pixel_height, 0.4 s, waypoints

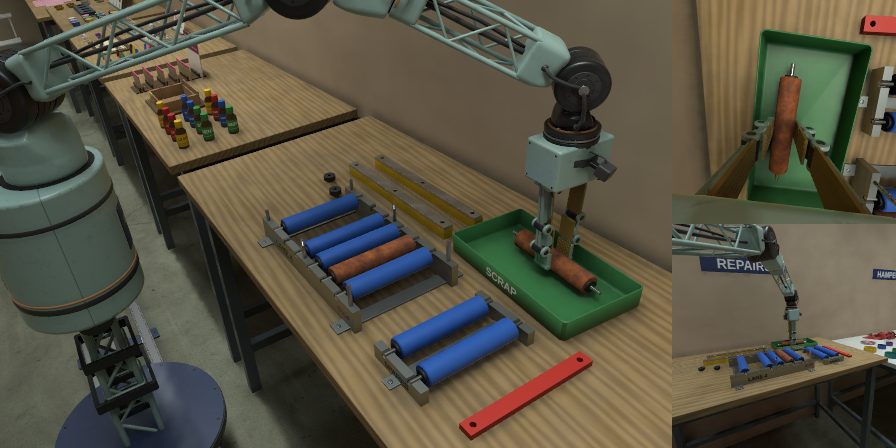R 356 667 889, -1 100 0, -91 0 -42, 39. Base. Camera 715, -5 54 84, 100 10 0

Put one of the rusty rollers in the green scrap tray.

R553252044500500499510 B500500500
